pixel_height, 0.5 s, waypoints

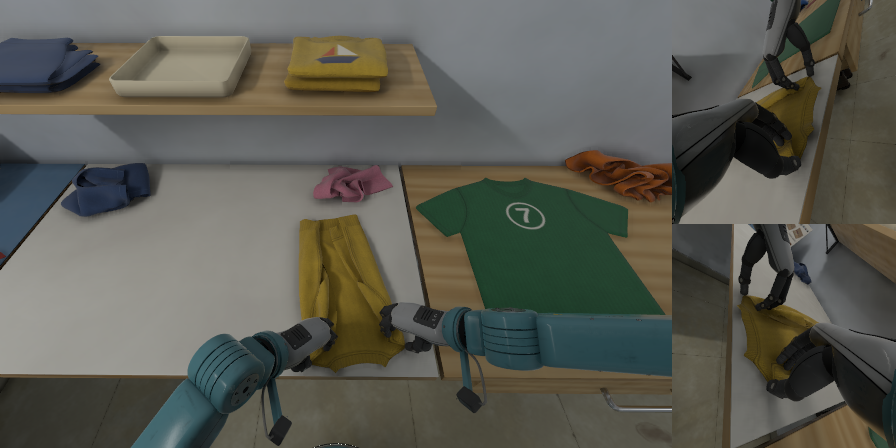R 121 584 214, -8 99 7, -78 -11 61, 29, tips 15 25 125, 21 69 126, 4 69 125. L -36 585 186, 7 99 8, -68 10 -72, 29, tips 15 -25 124, 21 -69 126, 4 -69 125. Base. Head 0 50. Camera 604, 0 76 65, 100 0 0

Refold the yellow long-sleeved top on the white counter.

R399338016t500500500i501500499m500500501 L315353015500500500501t500500500i500500500m500500500 B500500500 E500499
